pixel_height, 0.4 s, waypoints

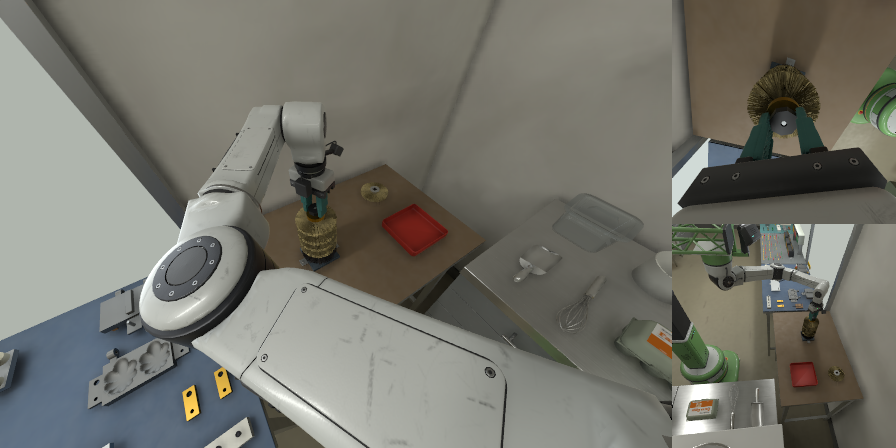R -55 426 412, 0 100 0, 87 0 -49, 34. Base. Head -31 50. Camera 649, 0 77 64, 100 0 0

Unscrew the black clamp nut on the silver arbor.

R314207223501494499512 B500500500
